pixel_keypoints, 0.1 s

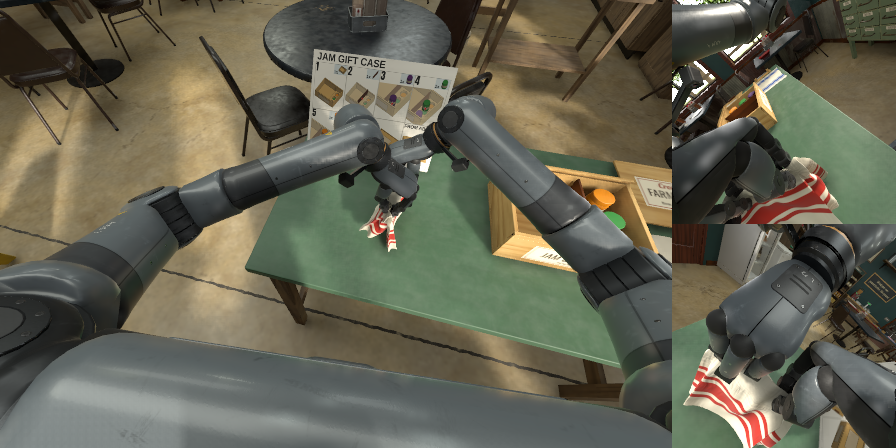R 149 -104 670, 0 54 84, -97 -20 13, 0, tips 17 33 123, 24 49 124, 6 49 124, -14 43 56. L 131 -33 622, -1 54 84, -97 -20 12, 0, tips 16 -33 124, 24 -49 124, 6 -48 125, -14 -43 56. Base. Head 8 58. Camera 666, 0 -53 -85

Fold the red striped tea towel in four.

R568381500t504534485i499482491m500485491r500499500 L566424500t505465484i499516492m500516490r500500500 E500500
